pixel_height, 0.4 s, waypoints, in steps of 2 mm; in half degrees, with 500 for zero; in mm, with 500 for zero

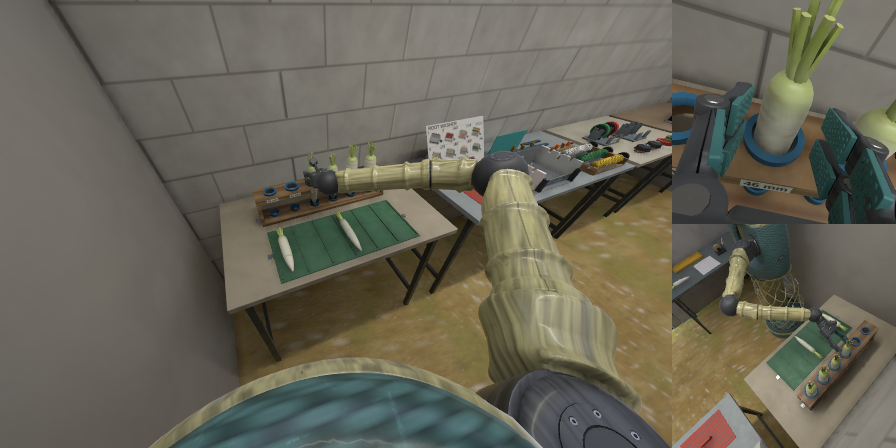R -95 532 863, -31 41 86, 94 0 33, 60. Camera 1510, 0 69 72, 100 0 0

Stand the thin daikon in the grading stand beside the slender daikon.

R310183492470499488491
